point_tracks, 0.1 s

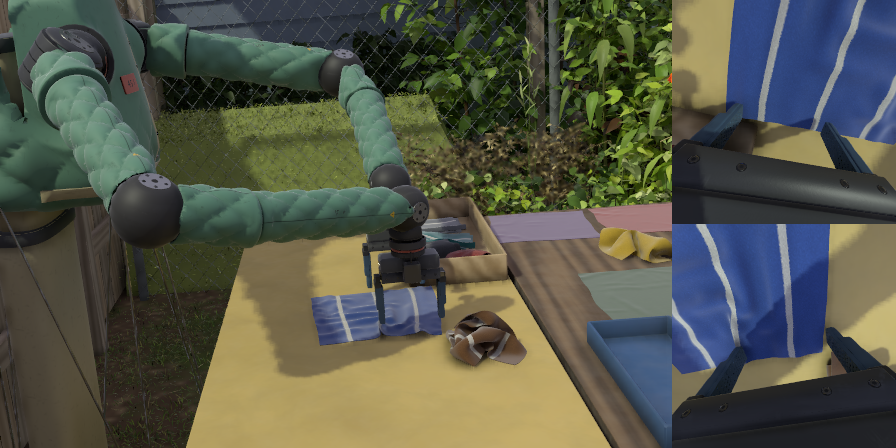R 145 172 1741, 8 96 27, 99 -10 6, 104. L 128 118 1944, 7 96 27, -100 8 -3, 102. Base. Camera 679, -8 -96 -27
0: (407.1, 253.0, 1.709)
1: (378.7, 315.8, 1.737)
2: (442.4, 309.3, 1.745)
10: (391.5, 224.5, 1.912)
11: (366.5, 280.8, 1.942)
12: (422.9, 275.9, 1.946)
base: (0.000, 0.000, 0.000)

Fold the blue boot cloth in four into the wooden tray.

0: (404.5, 251.8, 1.708)
1: (386.4, 313.6, 1.738)
2: (429.6, 309.2, 1.743)
10: (389.3, 223.3, 1.911)
11: (373.5, 278.8, 1.942)
12: (411.4, 275.5, 1.944)
